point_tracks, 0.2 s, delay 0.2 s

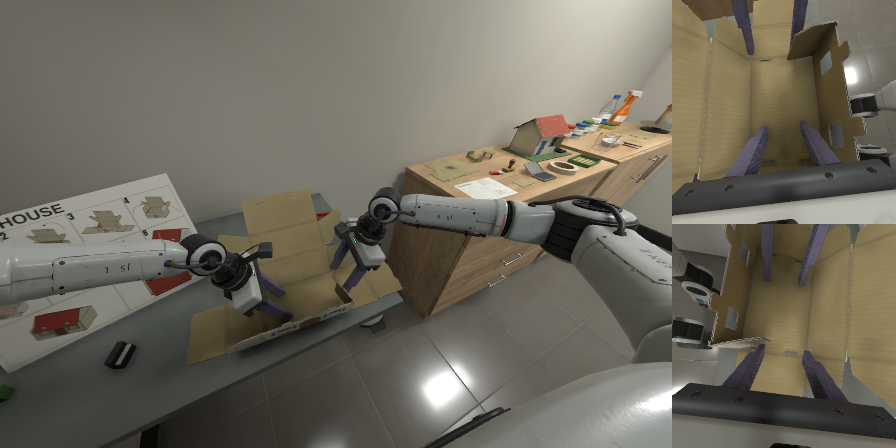R 9 147 614, -36 72 59, -33 -69 64, 69. L -135 203 571, 37 59 72, 43 58 -69, 60. Base. Camera 540, 0 -77 -64
0: (356.8, 248.0, 0.543)
1: (344.3, 291.1, 0.586)
2: (333.1, 263.5, 0.643)
10: (252.2, 284.5, 0.484)
11: (286.6, 316.4, 0.543)
12: (278.1, 290.5, 0.599)
base: (0.000, 0.000, 0.000)

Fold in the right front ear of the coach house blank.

0: (345.6, 253.4, 0.533)
1: (334.2, 300.1, 0.566)
2: (322.4, 269.3, 0.632)
10: (253.5, 287.3, 0.489)
11: (287.4, 319.0, 0.547)
12: (279.0, 293.0, 0.603)
